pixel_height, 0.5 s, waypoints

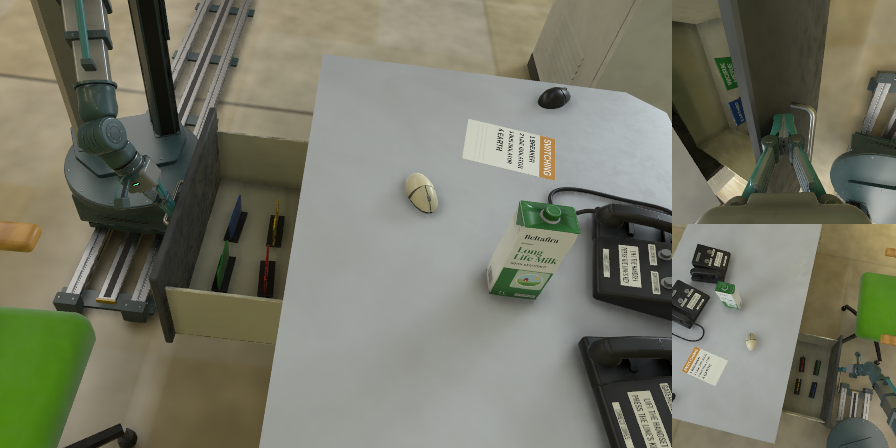R -285 995 872, 50 86 -4, -86 50 6, 0. Base. Camera 1211, 7 76 65, 100 -10 0

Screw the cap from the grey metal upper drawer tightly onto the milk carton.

R225214215499500485500 B500500500
